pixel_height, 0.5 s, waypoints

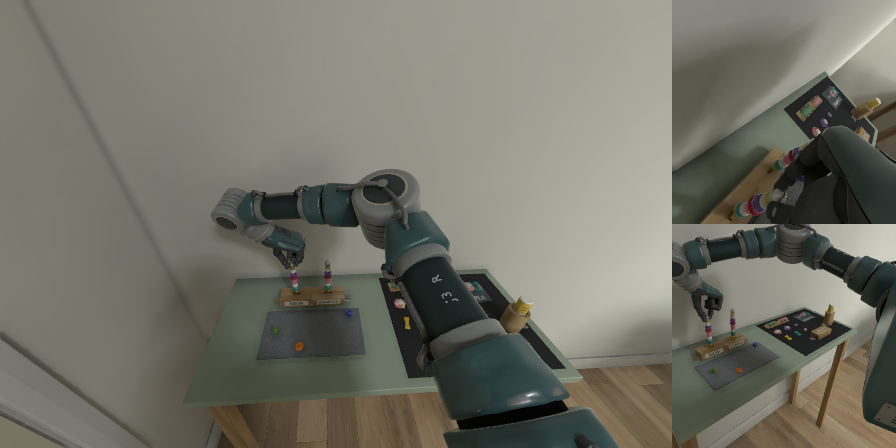R -121 420 467, 0 100 0, 94 0 35, 2, tips 15 34 124, 16 57 125, 7 45 62, -10 43 56, -22 42 51. Base. Camera 572, 0 53 85, 100 0 0

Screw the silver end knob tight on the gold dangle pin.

R291262153500500500505t500496500i499503500m500500501r500499500l500500500 B500500500
